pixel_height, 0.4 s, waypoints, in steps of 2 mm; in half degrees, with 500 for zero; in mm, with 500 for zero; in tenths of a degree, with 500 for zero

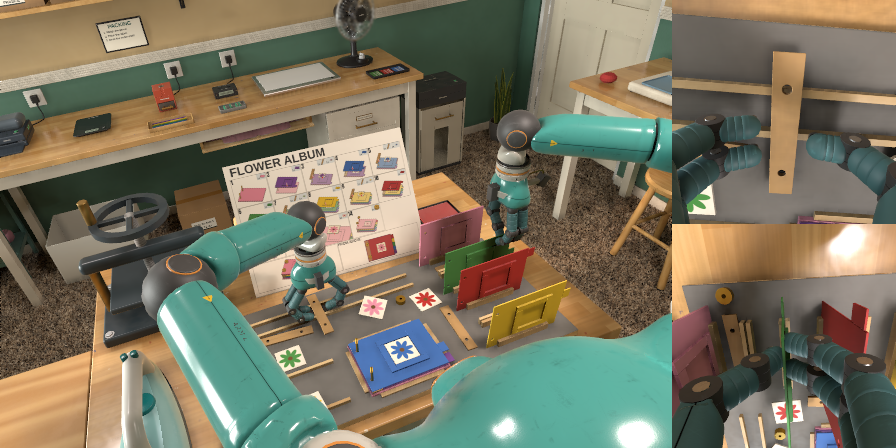R 280 629 780, -1 100 1, 34 1 -94, 0, tips 0 -7 144, 12 6 146, -12 6 146. L -107 730 698, -1 100 -1, 93 2 37, 30, tips 0 24 129, 12 -23 131, -12 -23 131. Base. Camera 1638, -6 59 81, 100 10 0

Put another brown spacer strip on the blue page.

R502234505500500500500t500521488i500484492m500483491 L318313452500500500497t500499500i500503500m500501499 B500500500
